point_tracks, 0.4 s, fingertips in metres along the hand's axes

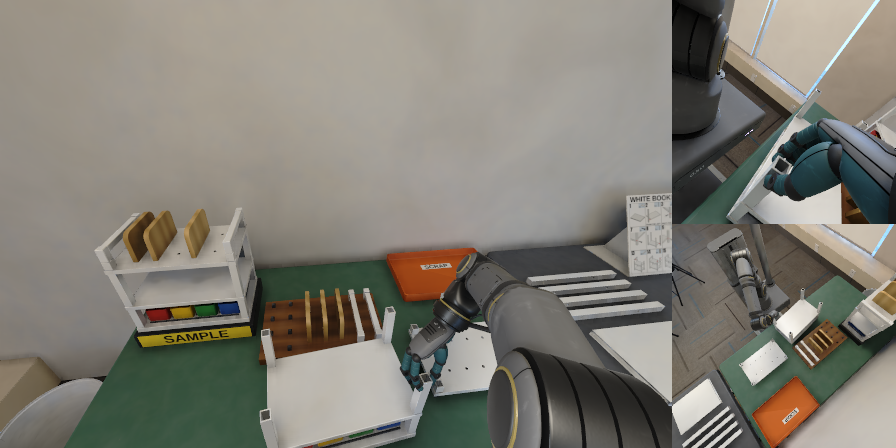R 161 284 496, 5 96 28, -97 11 -21, 13, tips 13 27 105, 19 52 105, 4 52 106. Base. Camera 1440, 0 -86 -52
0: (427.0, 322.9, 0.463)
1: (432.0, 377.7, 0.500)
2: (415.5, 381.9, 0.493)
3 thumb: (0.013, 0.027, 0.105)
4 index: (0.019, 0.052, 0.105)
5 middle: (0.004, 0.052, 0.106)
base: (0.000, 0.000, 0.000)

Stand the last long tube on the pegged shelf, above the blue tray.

0: (427.1, 323.4, 0.463)
1: (434.4, 377.5, 0.501)
2: (413.1, 382.9, 0.492)
3 thumb: (0.013, 0.021, 0.105)
4 index: (0.018, 0.058, 0.106)
5 middle: (0.004, 0.058, 0.106)
